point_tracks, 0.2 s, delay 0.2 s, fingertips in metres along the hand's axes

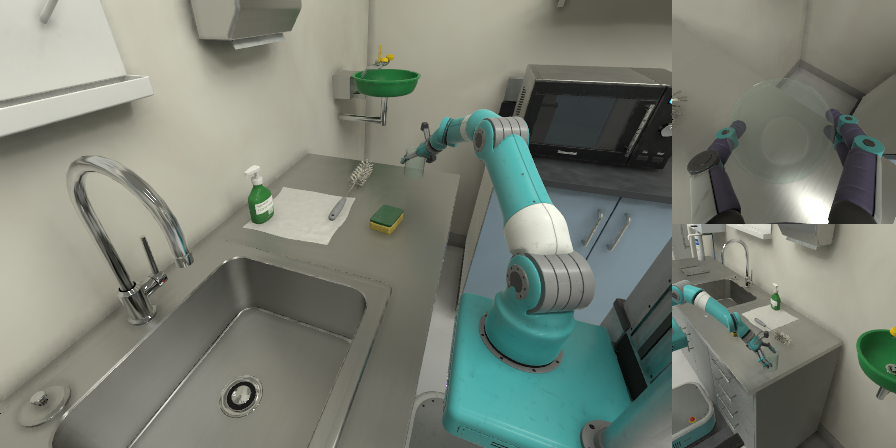R 283 -229 1128, -20 15 97, 96 -18 22, 81, tips 0 -47 122, 10 48 123, -10 48 123. Camera 1429, -2 -82 -57
0: (431.0, 145.6, 1.012)
1: (401.5, 160.5, 1.117)
2: (427.1, 156.6, 1.139)
3 thumb: (0.000, -0.047, 0.122)
4 index: (0.010, 0.048, 0.123)
5 middle: (-0.010, 0.048, 0.123)

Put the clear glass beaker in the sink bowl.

0: (431.0, 145.5, 1.012)
1: (402.8, 160.3, 1.118)
2: (425.9, 156.7, 1.138)
3 thumb: (0.000, -0.045, 0.122)
4 index: (0.010, 0.041, 0.123)
5 middle: (-0.010, 0.040, 0.123)
